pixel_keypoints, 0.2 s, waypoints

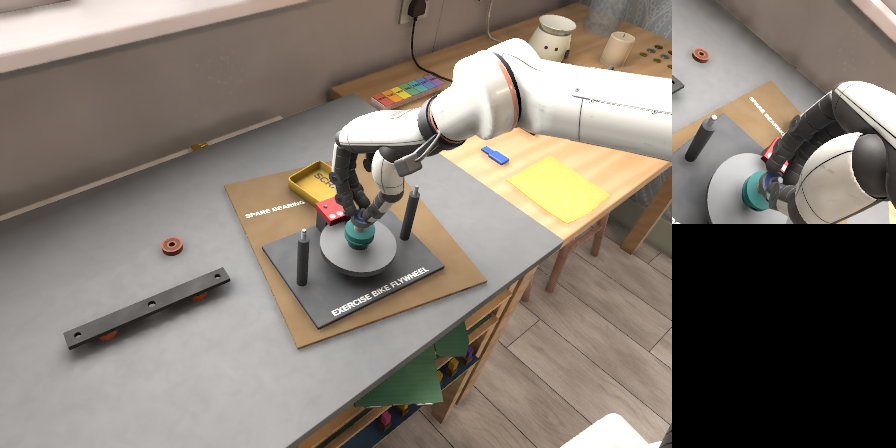R 40 -24 759, -9 70 71, -68 -56 47, 5, tips 20 52 175, 33 81 177, 9 75 174, -14 58 84, -30 57 76. Base. Camera 641, 7 -71 -70

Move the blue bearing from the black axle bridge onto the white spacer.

R537378502530481502521471499t502509498i499496499m500502502r500501496l500501497 B500500500
